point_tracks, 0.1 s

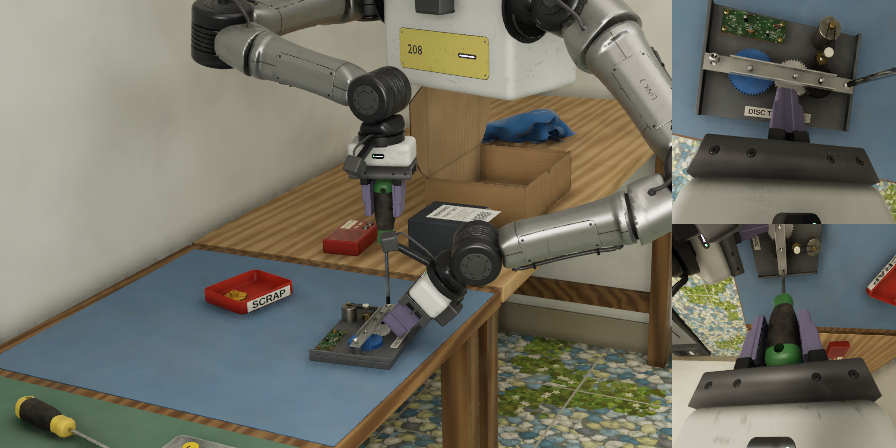R 74 -28 1705, 6 94 35, -97 -4 26, 32. L 92 148 1680, -63 61 47, 36 -31 88, 0. Base. Camera 707, -5 -95 -31
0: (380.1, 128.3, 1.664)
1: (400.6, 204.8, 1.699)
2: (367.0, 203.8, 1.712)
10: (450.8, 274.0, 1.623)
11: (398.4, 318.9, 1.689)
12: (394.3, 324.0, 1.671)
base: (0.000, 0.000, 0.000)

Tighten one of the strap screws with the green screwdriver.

0: (379.6, 130.0, 1.666)
1: (389.6, 207.1, 1.700)
2: (379.4, 205.0, 1.713)
10: (451.3, 276.7, 1.627)
11: (399.6, 321.7, 1.693)
12: (395.4, 327.0, 1.675)
